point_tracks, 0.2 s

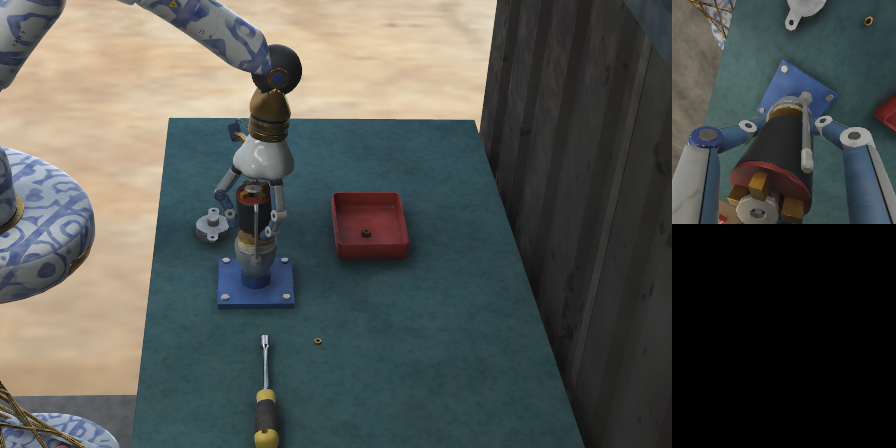R -124 -2 1732, -15 88 45, 98 9 15, 47, tips 0 -32 146, 26 15 146, -28 15 146. Base. Camera 1113, 4 -82 -57
0: (264.2, 151.3, 1.677)
1: (233.2, 219.6, 1.727)
2: (276.1, 223.8, 1.737)
3: (0.000, -0.032, 0.146)
4: (0.026, 0.015, 0.146)
5: (-0.028, 0.015, 0.146)
base: (0.000, 0.000, 0.000)

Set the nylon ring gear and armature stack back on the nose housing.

0: (265.2, 150.5, 1.679)
1: (237.9, 219.6, 1.727)
2: (271.4, 223.2, 1.735)
3: (0.000, -0.026, 0.144)
4: (0.023, 0.013, 0.145)
5: (-0.021, 0.009, 0.143)
